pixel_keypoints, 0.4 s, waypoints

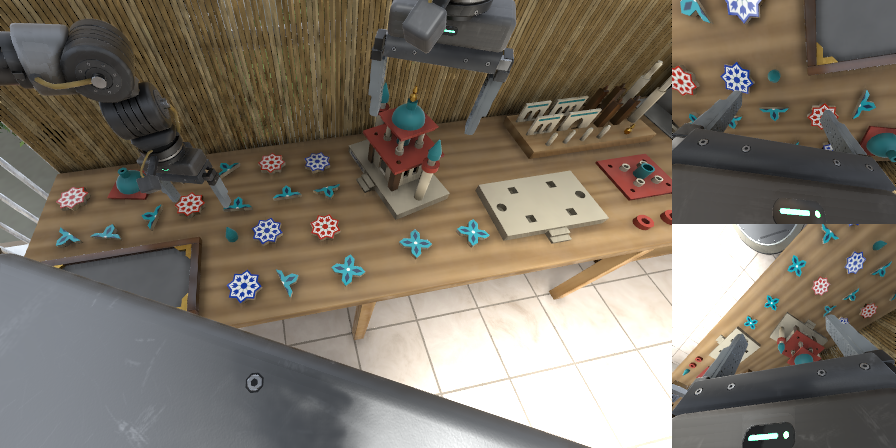R 109 -140 381, 0 54 84, -96 -25 16, 110. L -287 -55 637, 9 57 81, -98 -11 19, 110. Base. Head 17 57. Camera 645, 0 -54 -84

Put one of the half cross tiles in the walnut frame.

R617170502 L331380487330437488386452501 B500500500 E500500
